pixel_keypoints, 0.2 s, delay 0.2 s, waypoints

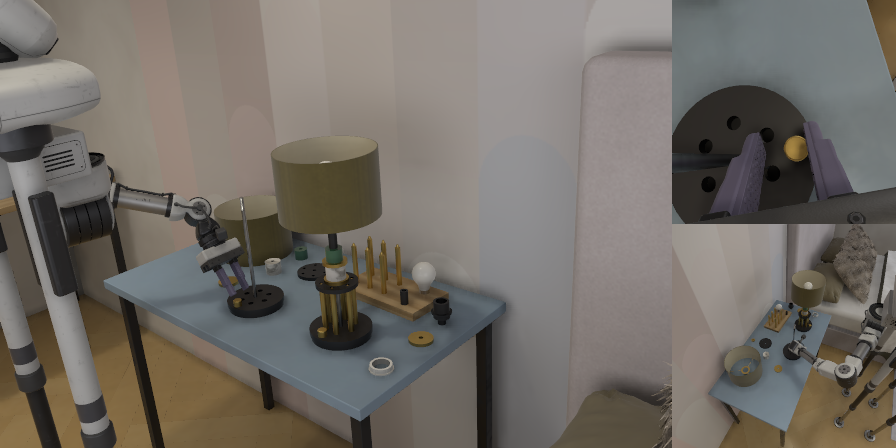R -251 164 1699, 48 87 -8, -68 31 -67, 32. Base. Camera 802, -8 -93 -35

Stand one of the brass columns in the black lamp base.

R379520517408574517393585517 B500499500
